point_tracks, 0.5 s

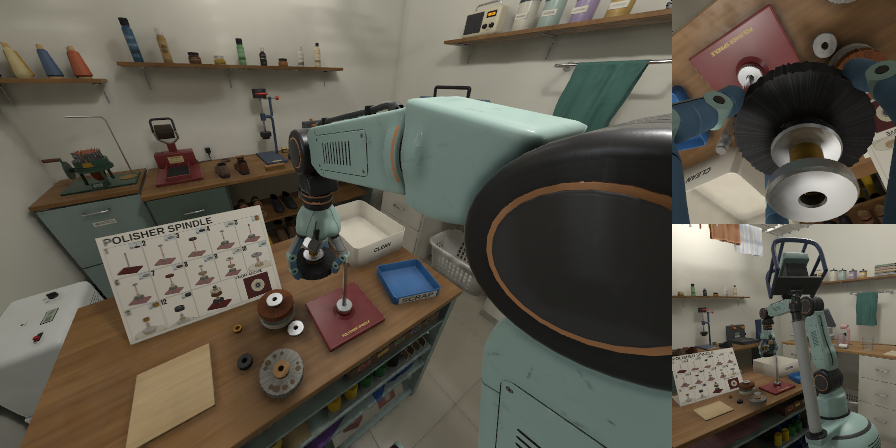R -37 87 515, -1 85 53, -87 -27 42, 88, tips 0 -38 146, 54 20 147, -56 22 147. Base. Camera 613, 0 -84 -54
0: (317.1, 215.9, 0.452)
1: (339.5, 269.3, 0.493)
2: (300.2, 253.2, 0.538)
3: (0.000, -0.038, 0.146)
4: (0.054, 0.020, 0.147)
5: (-0.056, 0.022, 0.147)
base: (0.000, 0.000, 0.000)

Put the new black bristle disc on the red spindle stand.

0: (351.9, 201.7, 0.474)
1: (366.4, 254.4, 0.514)
2: (334.8, 239.1, 0.563)
3: (0.000, -0.020, 0.140)
4: (-0.002, 0.003, 0.130)
5: (0.000, 0.004, 0.131)
